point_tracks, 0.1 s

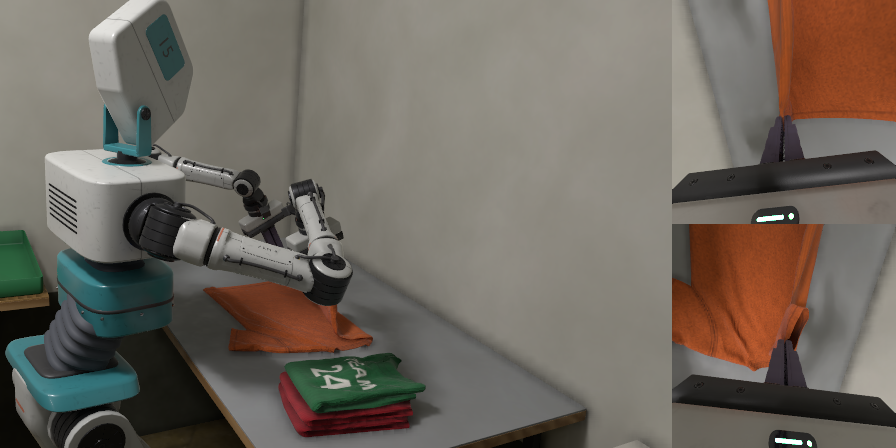R -24 155 1695, 19 86 47, 82 -40 41, 2. L -161 101 2022, 33 83 46, -78 51 -36, 4. Base. Camera 725, 8 -96 -27
0: (315.5, 244.7, 1.639)
1: (321.5, 288.0, 1.691)
2: (328.9, 284.0, 1.700)
10: (264.8, 223.7, 1.967)
11: (276.8, 259.6, 2.018)
12: (283.3, 255.4, 2.026)
base: (0.000, 0.000, 0.000)

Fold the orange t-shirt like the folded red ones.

0: (308.3, 252.2, 1.633)
1: (316.3, 294.4, 1.689)
2: (323.2, 290.4, 1.697)
10: (259.9, 227.7, 1.962)
11: (273.5, 262.9, 2.015)
12: (280.3, 258.1, 2.023)
